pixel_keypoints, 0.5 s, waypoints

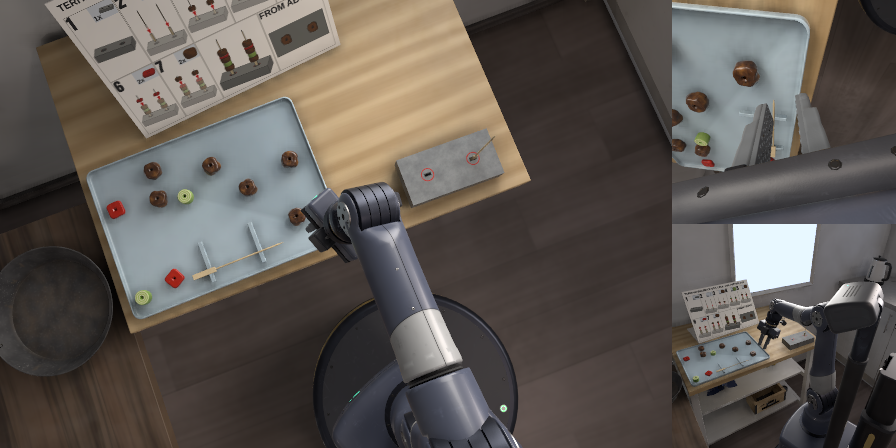R -29 18 955, -32 16 93, 65 76 10, 24. Base. Camera 1869, -1 -12 -99

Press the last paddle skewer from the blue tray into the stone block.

R424520561382536528391571519 B500500500
